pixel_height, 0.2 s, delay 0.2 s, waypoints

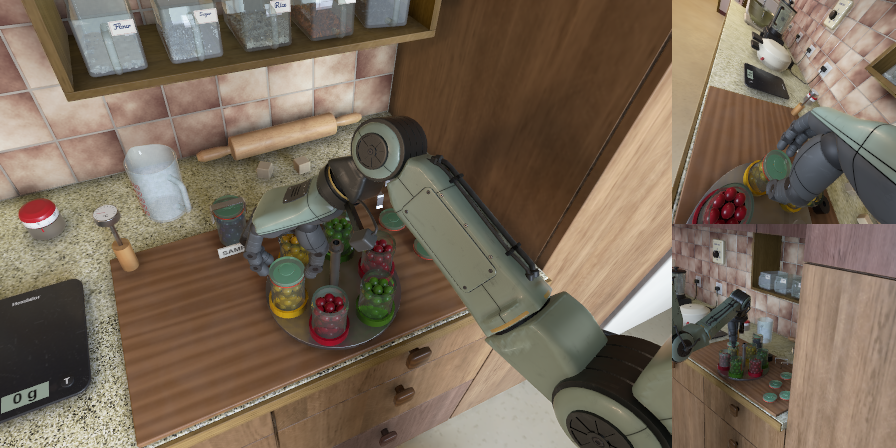R -55 532 414, -2 100 0, -98 -2 17, 51, tips 20 20 149, 31 90 151, 8 90 150, -13 52 67. Base. Camera 654, 3 73 69, 100 -4 0

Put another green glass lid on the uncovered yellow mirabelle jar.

R300233170500500498520t500490500i500512500m500511500r500498506 B501500500
